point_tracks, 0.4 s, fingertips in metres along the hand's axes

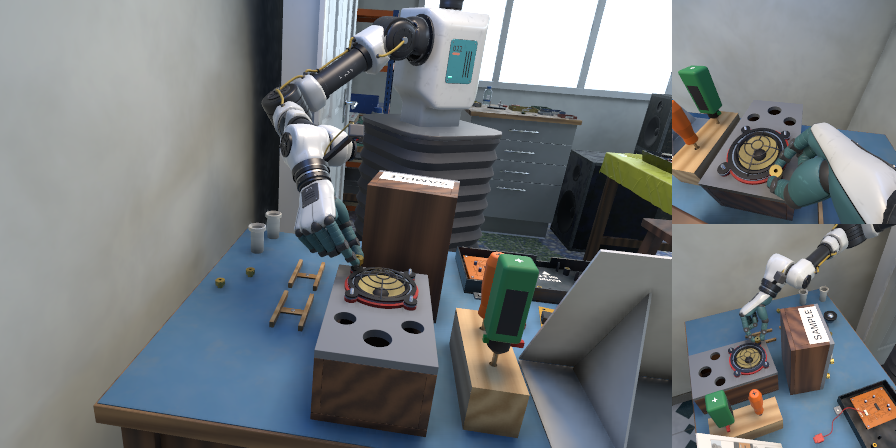R 27 55 742, 51 85 16, -26 33 -91, 5, tips 20 31 125, 20 58 126, 6 45 63, -10 43 56, -22 42 51. Base. Camera 456, 7 -93 -36
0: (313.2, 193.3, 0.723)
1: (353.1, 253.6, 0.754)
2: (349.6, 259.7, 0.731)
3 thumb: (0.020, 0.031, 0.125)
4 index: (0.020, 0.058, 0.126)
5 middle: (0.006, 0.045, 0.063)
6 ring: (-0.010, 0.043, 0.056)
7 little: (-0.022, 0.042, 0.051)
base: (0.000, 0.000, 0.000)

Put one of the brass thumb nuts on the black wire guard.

0: (313.0, 193.6, 0.723)
1: (353.8, 252.2, 0.760)
2: (348.3, 261.7, 0.725)
3 thumb: (0.018, 0.022, 0.124)
4 index: (0.019, 0.070, 0.125)
5 middle: (0.006, 0.044, 0.067)
6 ring: (-0.010, 0.042, 0.059)
7 little: (-0.022, 0.041, 0.053)
